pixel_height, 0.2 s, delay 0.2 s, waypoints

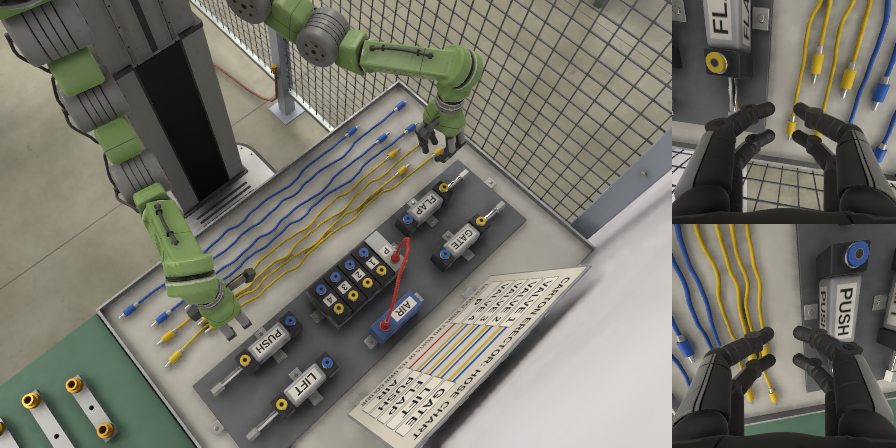R -199 1087 266, 11 99 -4, 60 -10 -80, 20, tips 18 -18 146, 18 18 146, -18 18 147, -18 -18 147. L 258 1088 677, 1 99 -13, -73 9 68, 20, tips 18 18 146, 18 -18 146, -18 -18 146, -18 18 147. Base. Camera 1159, 1 91 40, 100 -1 0

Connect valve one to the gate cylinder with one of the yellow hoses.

R226318059506489511499t500499500i500500500m500500500r500500500 L435146059511509502501i500500500m500499500r500500500 B500500500
